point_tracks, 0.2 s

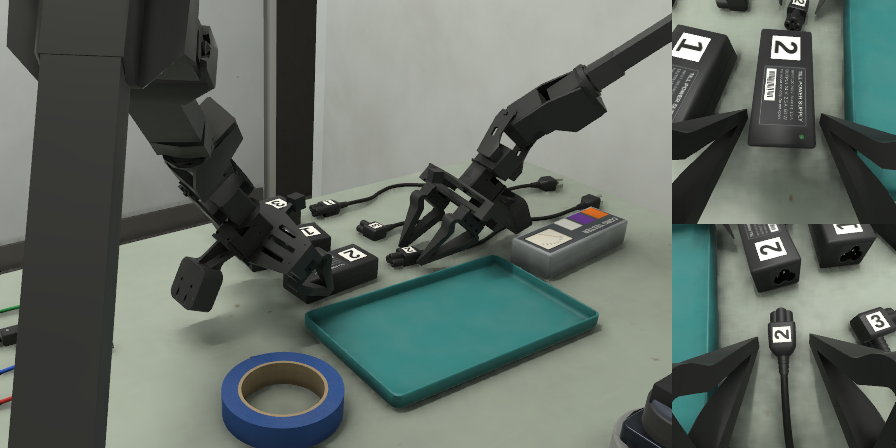R 105 33 967, -63 78 6, -41 -40 82, 46. L -34 63 879, 46 56 69, 62 35 -70, 66. Camera 450, 4 -91 -42
0: (475.4, 176.6, 0.961)
1: (429.2, 260.0, 0.940)
2: (403.5, 238.3, 0.995)
10: (250.4, 219.9, 0.796)
11: (328.4, 292.2, 0.848)
12: (284.7, 262.9, 0.909)

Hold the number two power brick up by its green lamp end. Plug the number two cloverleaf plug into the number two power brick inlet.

10: (250.5, 220.1, 0.796)
11: (328.5, 292.2, 0.849)
12: (284.8, 263.0, 0.909)
